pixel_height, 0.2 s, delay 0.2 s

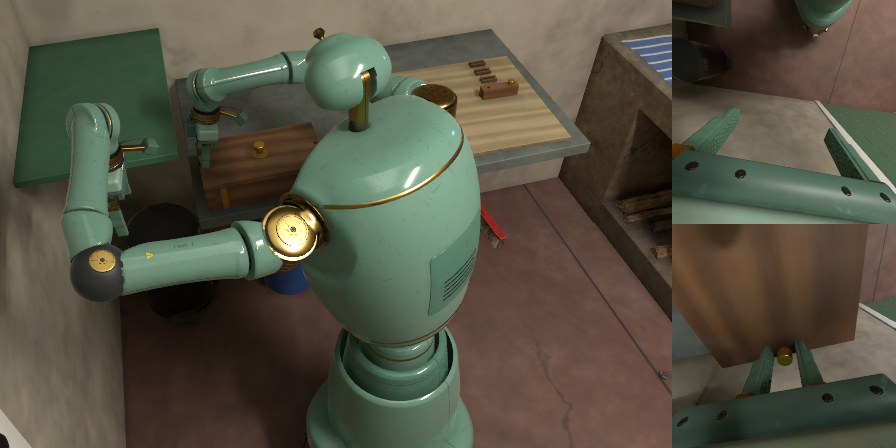R -346 1026 1219, -19 98 -7, 27 -2 -96, 29. L -443 896 912, 0 100 0, 18 0 -98, 110. Base. Camera 1124, -1 72 69, 100 2 0

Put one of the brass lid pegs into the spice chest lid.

R203155107500500500471 L122208228 B500500500
